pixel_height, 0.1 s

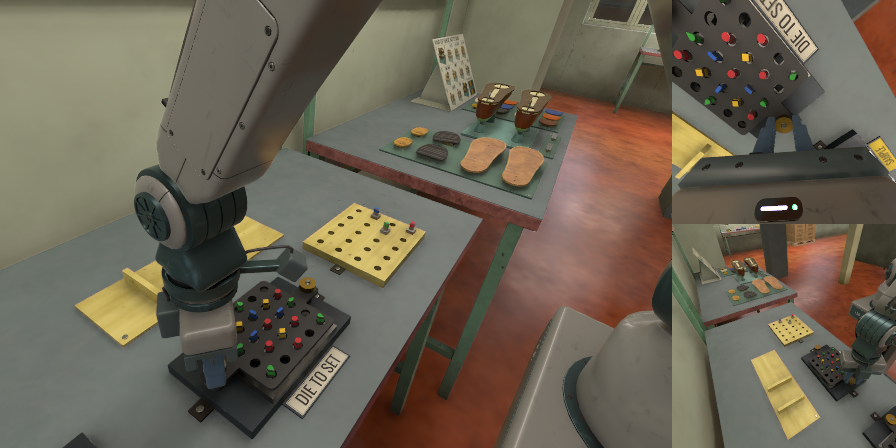R -105 390 273, 0 100 0, 33 0 -95, 23. Base. Camera 448, 5 55 83, 100 -9 0

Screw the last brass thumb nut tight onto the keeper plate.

R214365058500499500477 B500500500
